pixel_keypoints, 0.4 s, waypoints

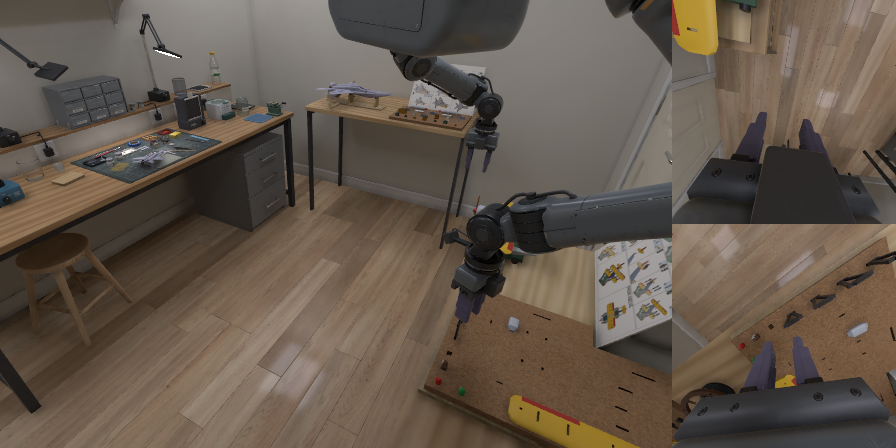R 273 179 780, -1 83 55, 79 -33 51, 27. L 491 -202 1317, -1 84 55, -87 -28 40, 48. Base. Camera 1534, 1 -84 -55

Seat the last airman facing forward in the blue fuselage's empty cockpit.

R630598477614676472622654483 L646363499 B500500500
